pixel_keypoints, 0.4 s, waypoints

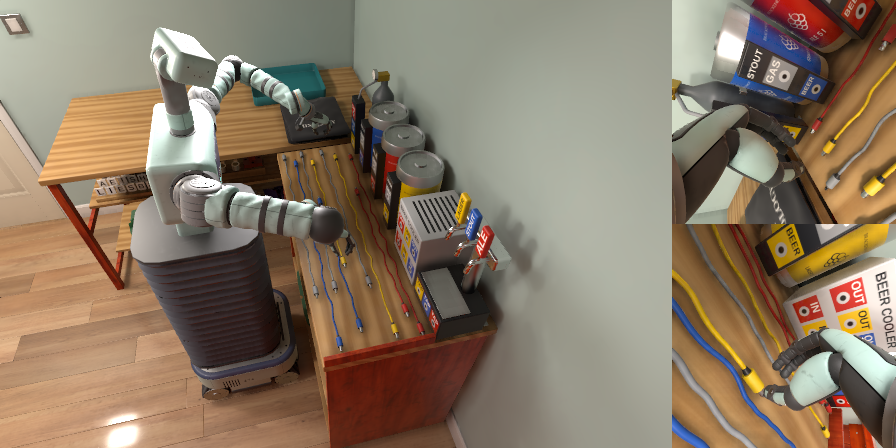R 20 95 1379, 14 87 48, 97 -22 12, 19, tips 13 24 104, 20 55 105, 5 55 105. L -60 -365 1649, -6 43 90, -98 15 -14, 19, tips 13 -24 104, 20 -55 105, 5 -55 105. Base. Camera 1114, -1 -69 -72

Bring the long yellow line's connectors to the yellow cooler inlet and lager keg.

R500496502499545502512540503t500499500i500500500m500500500 L485333501478364500490362501t500501500i500500500m500500500 B500500500
